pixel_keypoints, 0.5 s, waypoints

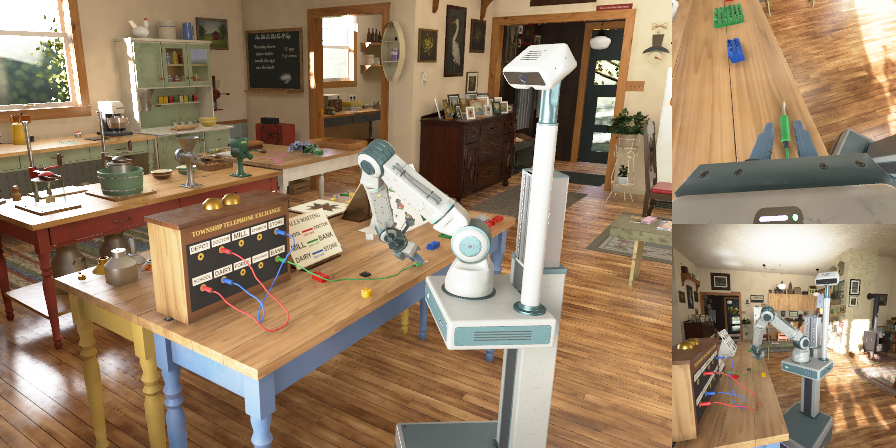R 310 136 2123, 58 51 64, 64 21 -74, 28. Base. Camera 746, -1 -96 -27

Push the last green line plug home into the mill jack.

R565534504575554504585559504
